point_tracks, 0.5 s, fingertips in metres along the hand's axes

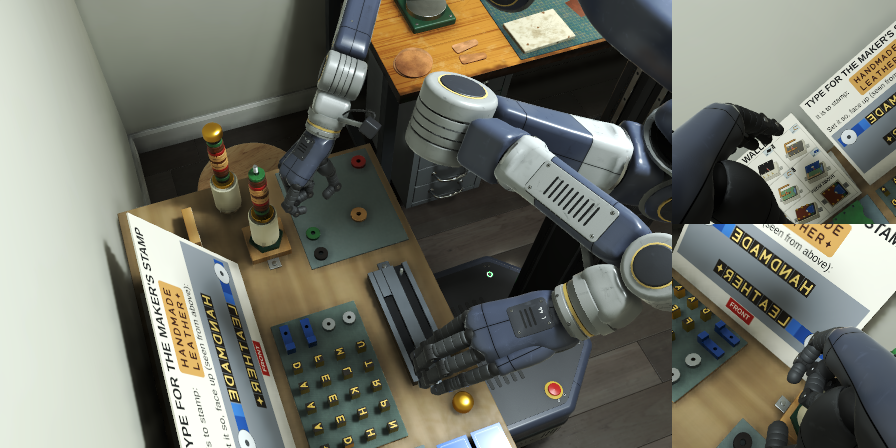R -36 -31 1233, 17 70 70, -79 52 -32, 22, tips 16 21 106, 17 73 108, 7 43 74, -10 40 66, -21 39 59. L 151 151 805, -25 55 79, 95 -1 31, 96, tips 15 12 123, 21 -106 124, 4 -106 125, -13 -107 122, -28 -104 102. Base. Camera 2022, 0 -53 -85
0: (300.8, 153.4, 1.149)
1: (324.1, 199.5, 1.240)
2: (305.1, 211.6, 1.226)
3 thumb: (0.016, 0.021, 0.106)
4 index: (0.017, 0.073, 0.108)
5 middle: (0.007, 0.043, 0.074)
6 ring: (-0.010, 0.040, 0.066)
7 little: (-0.021, 0.039, 0.059)
10: (513.6, 305.8, 0.710)
11: (510.2, 350.2, 0.823)
12: (420.3, 357.6, 0.787)
13 thumb: (0.015, 0.012, 0.123)
14 index: (0.021, -0.106, 0.124)
15 middle: (0.004, -0.106, 0.125)
16 ring: (-0.013, -0.107, 0.122)
17 little: (-0.028, -0.104, 0.102)
base: (0.000, 0.000, 0.000)

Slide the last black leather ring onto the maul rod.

0: (307.3, 194.3, 1.250)
1: (327.9, 234.8, 1.340)
2: (309.9, 245.8, 1.327)
3 thumb: (0.017, 0.021, 0.106)
5 middle: (0.007, 0.044, 0.073)
10: (514.1, 305.5, 0.710)
11: (510.5, 350.0, 0.823)
12: (420.7, 357.3, 0.787)
